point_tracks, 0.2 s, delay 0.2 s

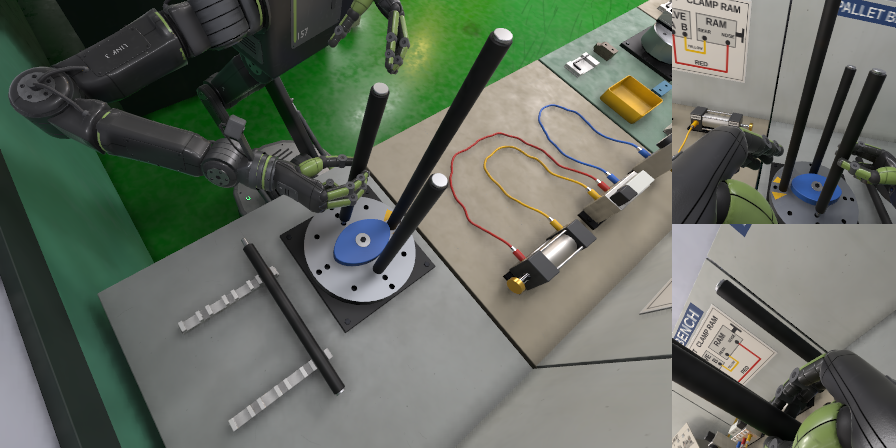R 35 -91 578, 90 -35 27, 43 83 -34, 18, tips 14 29 124, 23 62 125, 5 63 125, -10 43 56, -22 42 51. L 46 -306 604, -41 87 26, -84 -48 26, 96, tips 15 12 123, 21 -106 124, 4 -106 125, -13 -107 122, -28 -104 102. Base. Camera 721, 10 -43 -90
0: (290.0, 193.0, 0.546)
1: (350.6, 160.9, 0.585)
2: (360.9, 178.6, 0.571)
3: (0.014, 0.029, 0.124)
4: (0.023, 0.062, 0.125)
5: (0.005, 0.063, 0.125)
6: (-0.010, 0.043, 0.056)
7: (-0.022, 0.042, 0.051)
10: (391.7, -21.0, 0.573)
11: (333.6, 39.8, 0.620)
12: (389.7, 62.1, 0.589)
13: (0.015, 0.012, 0.123)
14: (0.021, -0.106, 0.124)
15: (0.004, -0.106, 0.125)
16: (-0.013, -0.107, 0.122)
17: (-0.028, -0.104, 0.102)
base: (0.000, 0.000, 0.000)

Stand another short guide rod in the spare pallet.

0: (290.4, 197.5, 0.559)
1: (351.6, 169.1, 0.595)
2: (357.9, 179.9, 0.587)
3: (0.018, 0.052, 0.116)
4: (0.022, 0.050, 0.121)
5: (0.006, 0.050, 0.120)
7: (-0.021, 0.042, 0.051)
